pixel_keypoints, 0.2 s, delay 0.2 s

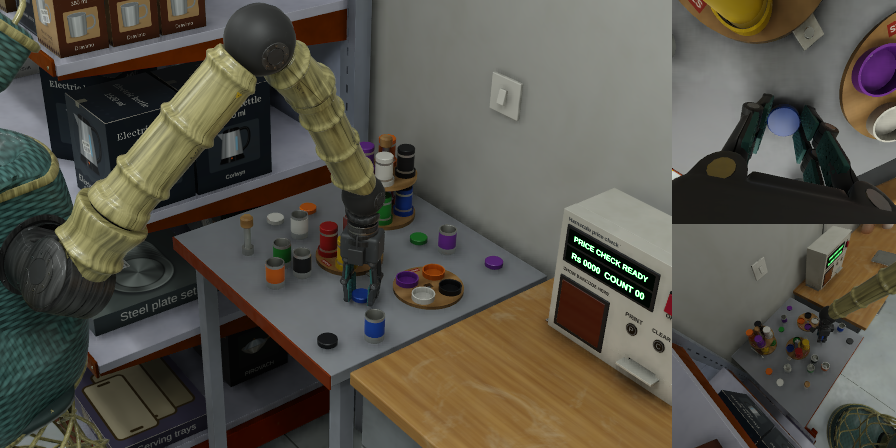R 54 140 2111, 0 86 51, 95 17 -27, 38. Base. Camera 1223, 1 -86 -51

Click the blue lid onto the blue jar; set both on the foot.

R525521498520593496530595501 B500500500
